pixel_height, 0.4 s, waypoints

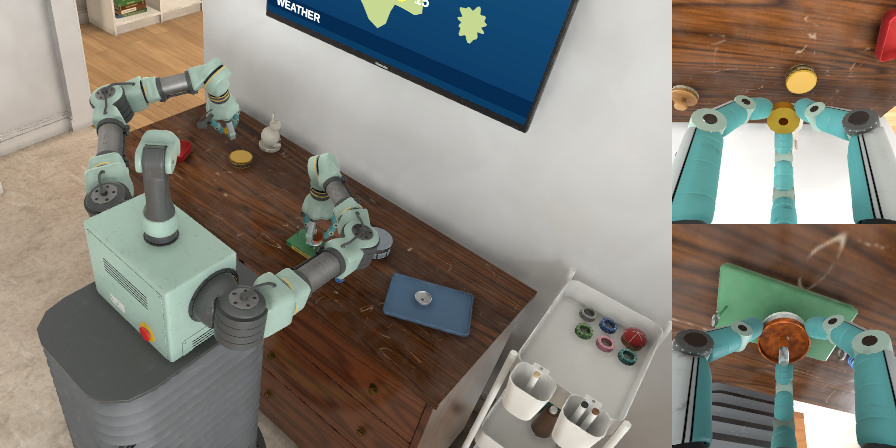R 81 1150 1294, 0 100 0, 64 0 -76, 44, tips 0 -29 147, 26 15 147, -27 16 147. L -209 990 1557, 12 93 34, -99 10 6, 24, tips 0 19 147, 18 -10 146, -17 -11 147. Base. Camera 1216, 8 65 76, 99 -12 0

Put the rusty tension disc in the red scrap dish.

R314233068500500500483t500510497i489494495m513493496 L227129227500500500485t499491496i489506494m512508495 B500500500
